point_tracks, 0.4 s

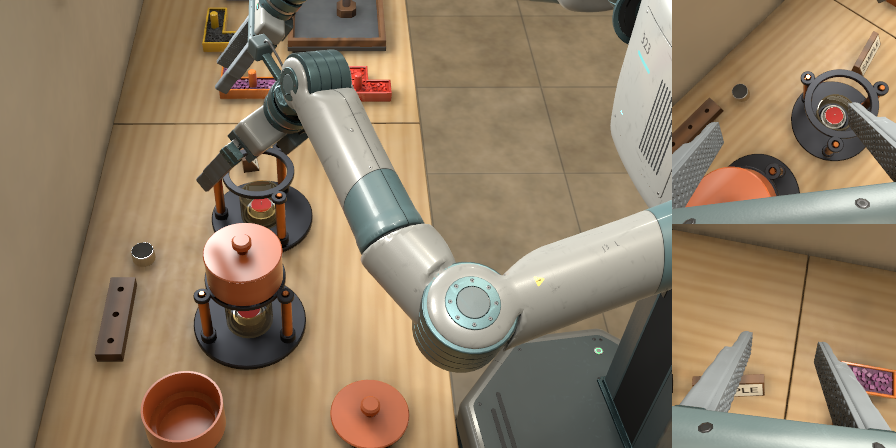R -202 -275 1591, -58 58 57, -5 -73 68, 64. L -140 -99 1279, -45 29 85, 64 -56 53, 128. Base. Camera 1122, 1 -68 -73
0: (259.1, 25.2, 1.522)
1: (223.0, 86.2, 1.562)
2: (224.7, 57.9, 1.620)
10: (271.0, 123.7, 1.177)
11: (273.6, 129.5, 1.318)
12: (202.8, 182.1, 1.240)
base: (0.000, 0.000, 0.000)

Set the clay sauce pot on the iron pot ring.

0: (259.1, 25.1, 1.522)
1: (223.1, 86.2, 1.563)
2: (224.8, 57.8, 1.620)
10: (259.8, 179.6, 1.111)
11: (248.3, 180.9, 1.249)
12: (189.7, 249.7, 1.159)
